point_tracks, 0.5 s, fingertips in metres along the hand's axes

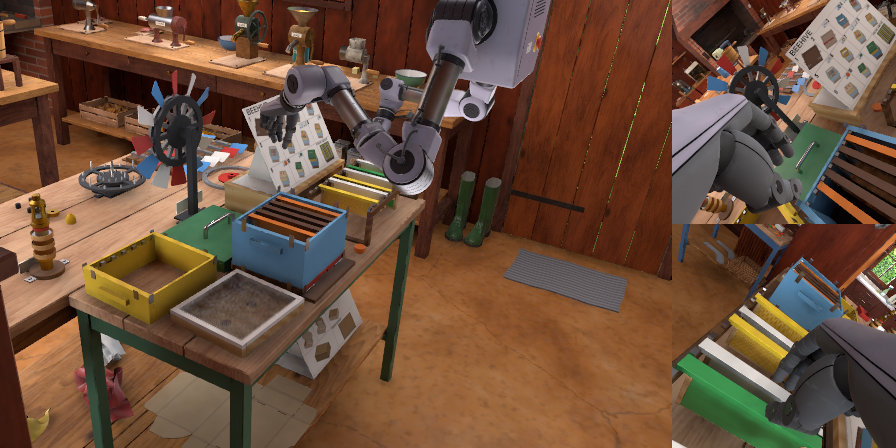R 141 -227 2166, -11 91 40, -45 31 -84, 21, tips 15 28 125, 22 65 126, 5 65 125, -11 40 66, -27 38 59. L -140 -214 1608, -13 84 52, 54 50 -67, 23, tips 15 -28 124, 22 -66 125, 5 -66 125, -11 -40 66, -27 -38 59. Base. Camera 962, 8 -89 -46
0: (380.6, 123.6, 2.118)
1: (378.3, 156.1, 2.184)
2: (373.5, 158.8, 2.149)
3 thumb: (0.015, 0.028, 0.125)
4 index: (0.022, 0.065, 0.126)
5 middle: (0.005, 0.065, 0.125)
6 ring: (-0.011, 0.040, 0.066)
7 little: (-0.027, 0.038, 0.059)
10: (284.4, 95.2, 1.545)
11: (284.5, 143.0, 1.594)
12: (276.4, 136.1, 1.623)
13 thumb: (0.015, -0.028, 0.124)
14 index: (0.022, -0.066, 0.125)
15 middle: (0.005, -0.066, 0.125)
16 ring: (-0.011, -0.040, 0.066)
17 little: (-0.027, -0.038, 0.059)
base: (0.000, 0.000, 0.000)

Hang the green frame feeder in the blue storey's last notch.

0: (379.0, 137.8, 2.141)
1: (376.1, 169.8, 2.202)
2: (372.5, 172.0, 2.176)
3 thumb: (0.015, 0.035, 0.124)
4 index: (0.021, 0.059, 0.125)
5 middle: (0.005, 0.060, 0.125)
6 ring: (-0.012, 0.041, 0.065)
7 little: (-0.027, 0.038, 0.060)
10: (284.4, 95.1, 1.545)
11: (284.5, 142.9, 1.594)
12: (276.3, 136.0, 1.623)
13 thumb: (0.014, -0.028, 0.124)
16 ring: (-0.012, -0.041, 0.065)
